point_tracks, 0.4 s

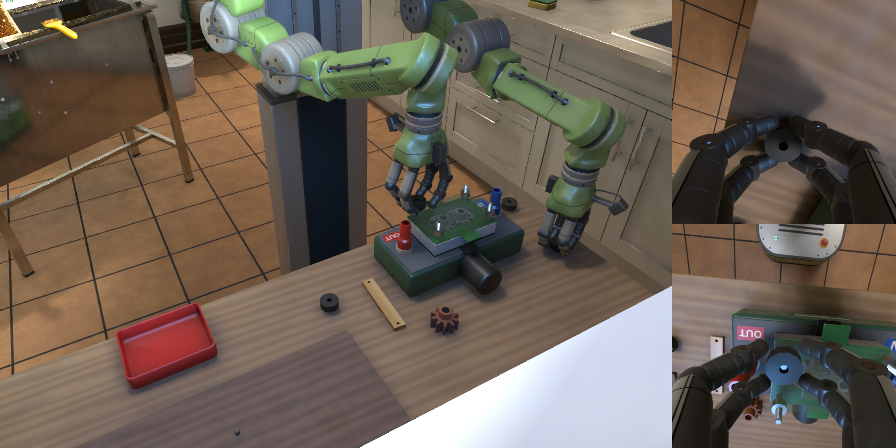R 147 -43 949, 3 79 62, 83 -36 42, 26, tips 19 -21 146, 18 21 147, -18 21 147, -18 -21 147. L 434 37 1020, 3 79 61, -69 46 -56, 8, tips 19 11 145, 18 -13 146, -18 -12 145, -18 11 145. Base. Camera 1548, -3 -79 -61
0: (420.7, 141.1, 0.876)
1: (406.3, 204.0, 0.940)
2: (425.8, 195.2, 0.959)
3: (0.019, -0.021, 0.146)
4: (0.018, 0.021, 0.147)
5: (-0.018, 0.021, 0.147)
6: (-0.018, -0.021, 0.147)
10: (573.0, 191.1, 0.946)
11: (554.5, 245.4, 1.012)
12: (561.0, 238.4, 1.028)
13: (0.019, 0.011, 0.145)
14: (0.018, -0.013, 0.146)
15: (-0.018, -0.012, 0.145)
16: (-0.018, 0.011, 0.145)
base: (0.000, 0.000, 0.000)

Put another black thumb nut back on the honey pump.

0: (421.0, 140.7, 0.877)
1: (416.7, 206.7, 0.932)
2: (416.3, 192.3, 0.968)
3: (0.019, -0.020, 0.147)
10: (573.1, 191.0, 0.946)
11: (555.5, 244.3, 1.014)
12: (560.2, 239.3, 1.026)
13: (0.018, 0.005, 0.143)
14: (0.017, -0.003, 0.142)
15: (-0.019, -0.002, 0.141)
16: (-0.019, 0.000, 0.141)
